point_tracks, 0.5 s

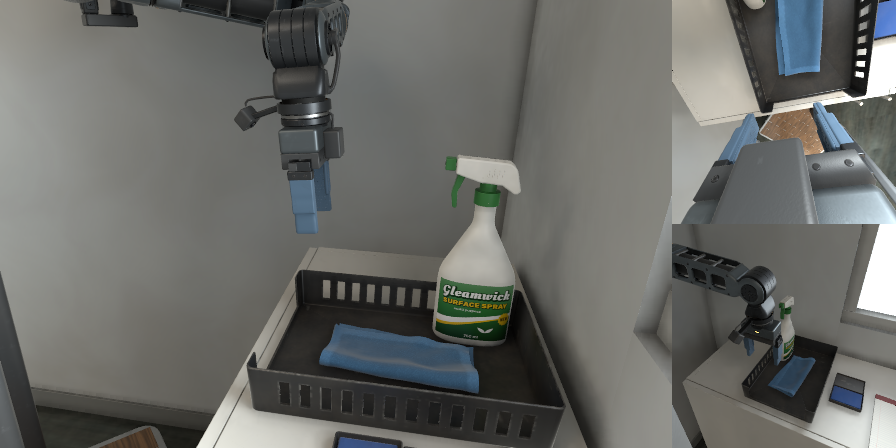R -30 -16 658, 7 94 34, -18 35 -92, 80. Camera 410, 2 -93 -36
0: (305.1, 124.4, 0.617)
1: (320.9, 200.6, 0.704)
2: (304.9, 224.5, 0.612)

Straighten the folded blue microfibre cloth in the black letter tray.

0: (288.3, 169.3, 0.635)
1: (299.2, 238.0, 0.724)
2: (280.6, 266.5, 0.632)
